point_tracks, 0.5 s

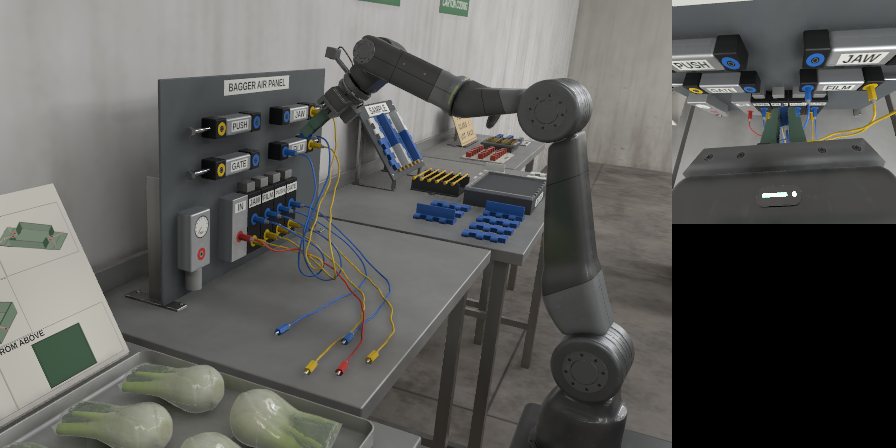R -58 -201 1401, -70 56 43, 36 -24 90, 11. Base. Camera 538, 6 -95 -29
0: (348.0, 92.4, 1.349)
1: (305.1, 129.7, 1.387)
2: (310.9, 128.0, 1.415)
base: (0.000, 0.000, 0.000)

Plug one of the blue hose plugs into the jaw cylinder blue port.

0: (341.8, 77.5, 1.388)
1: (302.4, 113.6, 1.438)
2: (306.6, 112.7, 1.455)
